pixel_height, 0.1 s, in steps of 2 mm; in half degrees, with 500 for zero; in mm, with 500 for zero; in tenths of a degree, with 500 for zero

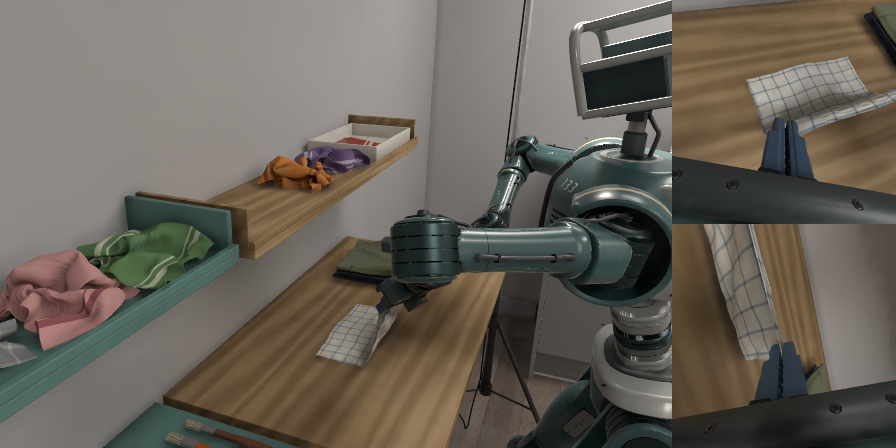R 204 568 1271, -83 55 10, -52 -82 23, 2. L 105 552 1042, -41 74 53, 79 0 61, 2. Base. Camera 1509, 0 33 94, 100 -1 0

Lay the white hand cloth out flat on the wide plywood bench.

R423277460499500497501 L392316469496501497501 B500500500
